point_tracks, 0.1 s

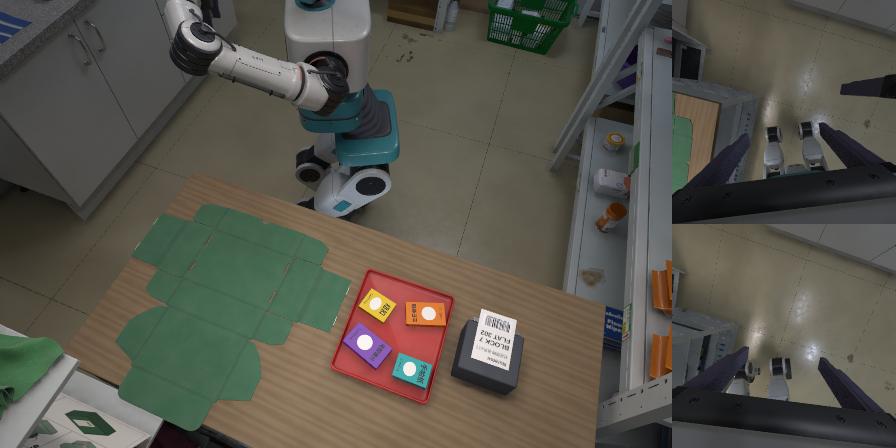R -400 -617 1409, 2 54 84, 22 -82 53, 128. L -353 -478 1233, 1 54 84, -2 -84 54, 128. Base. Camera 1004, -1 -54 -84
0: (196.6, -12.1, 1.308)
1: (198.0, 39.9, 1.369)
2: (215.8, 12.1, 1.448)
10: (194.1, 7.2, 1.132)
11: (209.6, 32.2, 1.273)
12: (202.5, 66.2, 1.193)
base: (0.000, 0.000, 0.000)

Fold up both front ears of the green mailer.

0: (196.9, -12.2, 1.307)
1: (198.3, 39.8, 1.369)
2: (216.0, 11.9, 1.447)
10: (194.6, 7.0, 1.132)
11: (209.9, 32.0, 1.273)
12: (202.8, 66.0, 1.193)
base: (0.027, 0.000, -0.001)
